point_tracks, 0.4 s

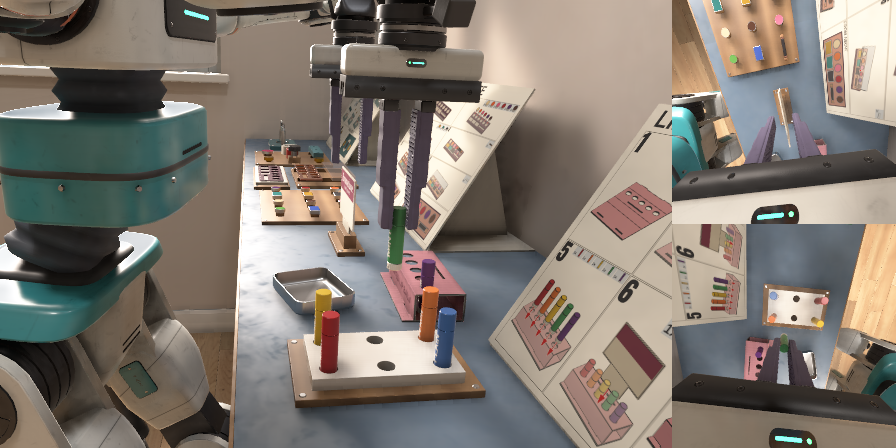R 64 -9 565, -5 96 28, -99 -2 -11, 15. L 21 -110 875, -4 96 29, 99 1 11, 32. Base. Camera 293, 4 -96 -29
0: (406.7, 95.7, 0.531)
1: (413.5, 214.9, 0.567)
2: (380.5, 214.3, 0.563)
10: (351.4, 76.7, 0.840)
11: (363.9, 154.6, 0.877)
12: (331.9, 153.9, 0.872)
base: (0.000, 0.000, 0.000)

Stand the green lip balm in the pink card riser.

0: (433.5, 97.7, 0.611)
1: (432.4, 201.9, 0.646)
2: (415.8, 201.6, 0.644)
10: (351.6, 76.7, 0.841)
11: (364.1, 154.6, 0.878)
12: (332.0, 153.9, 0.872)
